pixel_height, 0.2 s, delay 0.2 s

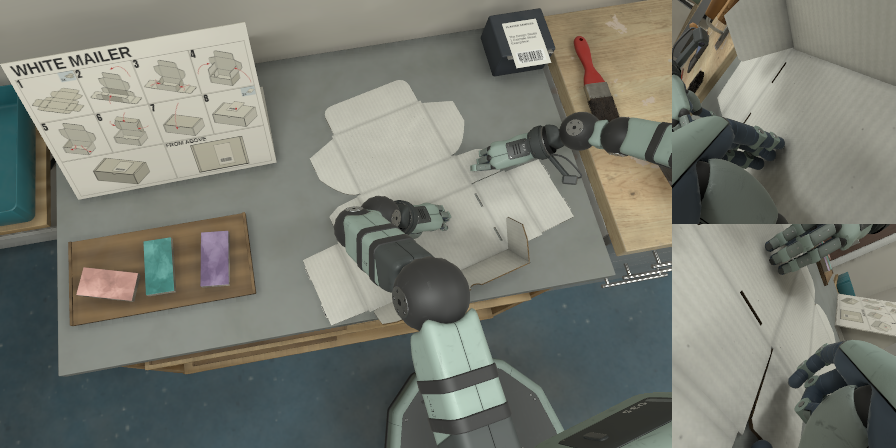R 316 1003 455, -22 95 22, -95 -16 -26, 32, tips 13 9 91, 13 70 91, 5 36 63, -8 34 56. L 167 993 303, 2 100 2, -94 2 -33, 81, tips 14 6 103, 18 -89 104, 3 -89 105, -11 -90 102. Base. Camera 1006, -1 95 31, 100 1 0

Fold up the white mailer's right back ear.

R483167008495495518502t501499501i500500500m500500500r500500500 L420232012500500499499t501499501i500500500m500500500 B500500500
